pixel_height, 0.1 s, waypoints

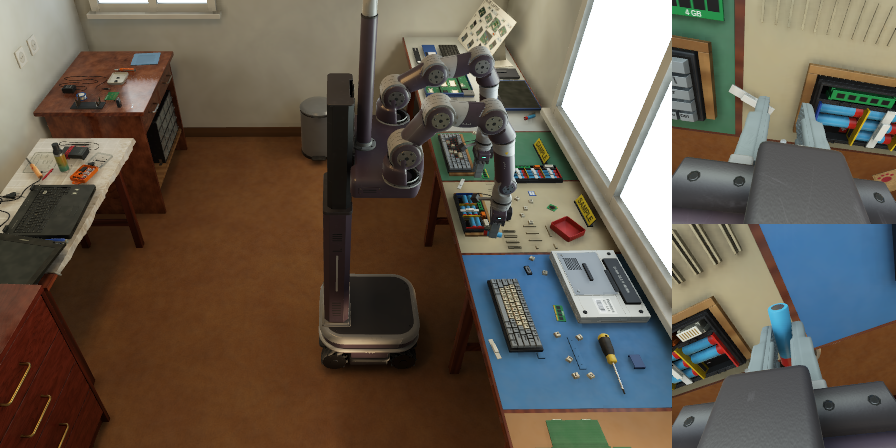R 575 1332 1466, 1 100 0, -21 0 -98, 17. L 591 1339 1845, -1 100 0, 0 0 -100, 30. Base. Camera 1435, 0 66 75, 100 0 0

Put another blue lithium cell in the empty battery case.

R485223102501430500483 L476171096500501500500 B501500500
